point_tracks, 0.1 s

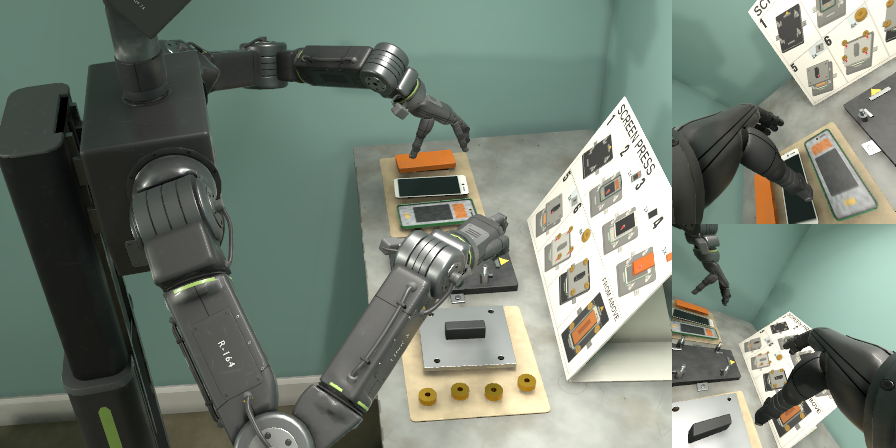R 206 44 1235, 25 43 87, 59 -78 22, 81, tips 13 -11 103, 20 89 104, 5 90 105, -8 34 55, -18 32 50. L 193 -139 1592, 6 81 59, -98 16 -12, 81, tips 13 10 103, 18 -89 104, 3 -90 105, -11 -90 102, -24 -88 86. Base. Camera 992, -7 -81 -59
0: (467.6, 217.4, 1.131)
1: (457.8, 281.0, 1.224)
2: (495.9, 226.3, 1.246)
3: (0.013, -0.011, 0.103)
4: (0.020, 0.089, 0.104)
5: (0.005, 0.090, 0.105)
6: (-0.008, 0.034, 0.055)
7: (-0.018, 0.032, 0.050)
10: (438.7, 91.2, 1.521)
11: (412.0, 152.9, 1.586)
12: (464.0, 144.7, 1.598)
13: (0.013, 0.010, 0.103)
14: (0.018, -0.089, 0.104)
15: (0.003, -0.090, 0.105)
16: (-0.011, -0.090, 0.102)
17: (-0.024, -0.088, 0.086)
base: (0.000, 0.000, 0.000)

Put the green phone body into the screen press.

0: (441.0, 211.6, 1.199)
1: (458.8, 287.4, 1.257)
2: (473.4, 231.9, 1.308)
3: (0.013, -0.010, 0.103)
4: (0.019, 0.089, 0.104)
10: (438.7, 91.2, 1.521)
11: (412.0, 152.8, 1.586)
12: (464.0, 144.6, 1.598)
